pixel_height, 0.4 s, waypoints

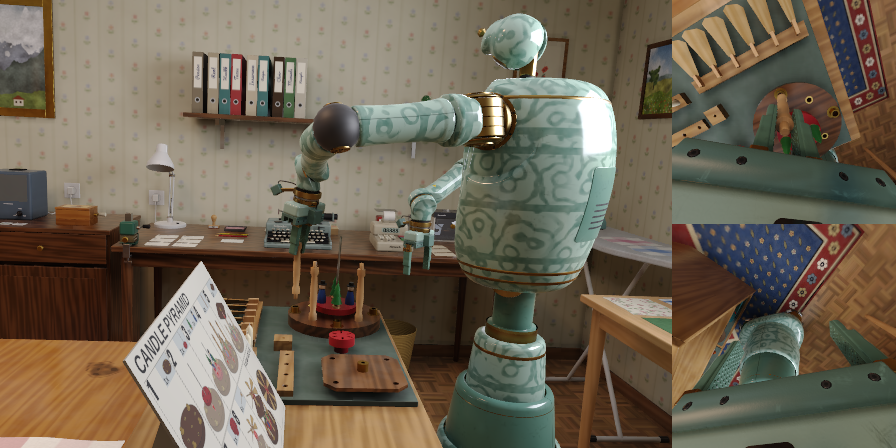R 277 397 1726, -1 100 0, 62 1 78, 110. L -83 280 1365, -14 99 10, 58 0 82, 19. Base. Camera 483, 1 15 99, 100 -5 0

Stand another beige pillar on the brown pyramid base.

R416267086500500500500 L312252181500497500481 B500500500
